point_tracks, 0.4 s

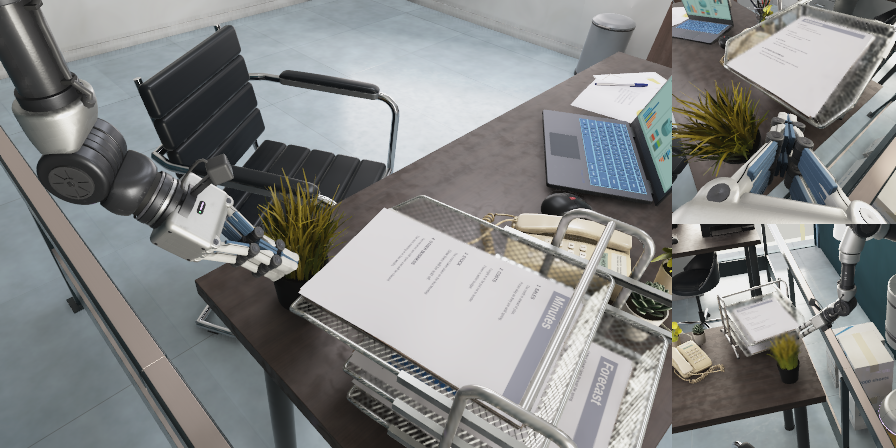R -78 52 654, 74 47 48, -11 79 -60, 0. Camera 656, 2 -75 -66
0: (196.0, 219.6, 0.597)
1: (277.3, 256.2, 0.660)
2: (274.6, 269.0, 0.648)

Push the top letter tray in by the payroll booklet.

0: (212.2, 237.8, 0.597)
1: (291.9, 272.6, 0.660)
2: (289.5, 285.7, 0.648)
